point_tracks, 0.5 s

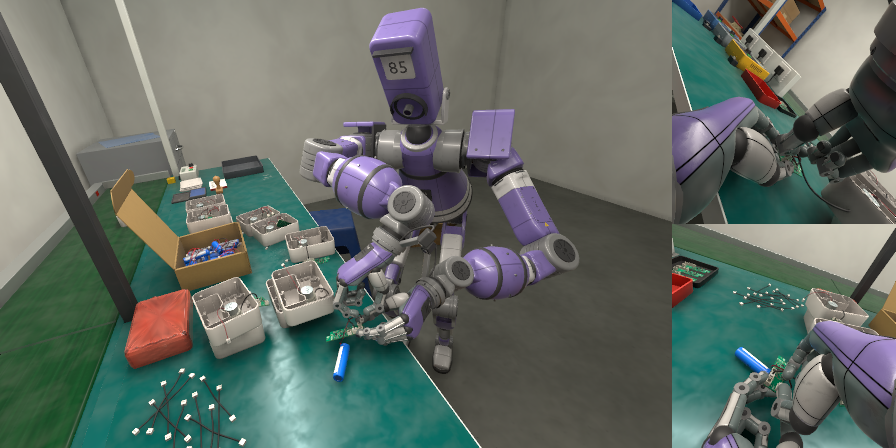R 47 174 598, 6 98 19, -99 8 -9, 0, tips 18 36 106, 18 58 108, 6 43 74, -10 40 66. L 50 182 604, -96 23 12, 2 -39 92, 8, tips 14 -43 123, 15 -77 126, 4 -55 124, -10 -40 66. Camera 479, -9 -89 -45
0: (357.0, 254.4, 0.574)
1: (365.7, 316.0, 0.598)
2: (354.9, 317.2, 0.597)
3: (0.018, 0.036, 0.106)
4: (0.018, 0.058, 0.108)
5: (0.006, 0.043, 0.074)
6: (-0.010, 0.040, 0.066)
10: (425.5, 307.2, 0.590)
11: (361.1, 315.3, 0.617)
12: (361.9, 325.2, 0.591)
13: (0.014, -0.043, 0.123)
14: (0.015, -0.077, 0.126)
15: (0.004, -0.055, 0.124)
16: (-0.010, -0.040, 0.066)

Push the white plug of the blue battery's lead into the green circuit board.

0: (357.5, 257.0, 0.575)
1: (366.1, 318.5, 0.599)
2: (355.2, 319.7, 0.597)
5: (0.006, 0.043, 0.075)
10: (425.5, 307.1, 0.589)
11: (361.3, 316.5, 0.613)
12: (361.9, 323.7, 0.595)
13: (0.013, -0.047, 0.121)
14: (0.015, -0.072, 0.125)
